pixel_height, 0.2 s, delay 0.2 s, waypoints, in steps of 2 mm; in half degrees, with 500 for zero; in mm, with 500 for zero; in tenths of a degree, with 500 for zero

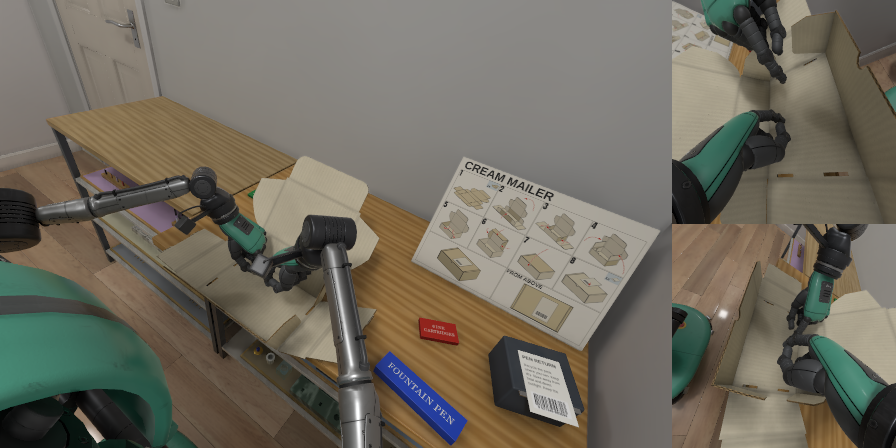R -20 510 400, 12 98 -14, -59 18 78, 0, tips 33 78 94, 29 110 122, 6 40 64, -10 37 59, -22 37 55. L -137 575 523, -11 99 3, -97 -11 20, 0, tips 32 -78 95, 29 -110 121, 6 -40 64, -10 -37 58, -22 -38 55. Base. Camera 1354, 9 62 78, 99 -14 0

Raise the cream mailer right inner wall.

R286316388501500500500t500500500i500501500m500500500r500499500l500500500 L241268388501501507500t500500500i500521505m500501500r500500500l500500500 B500500500
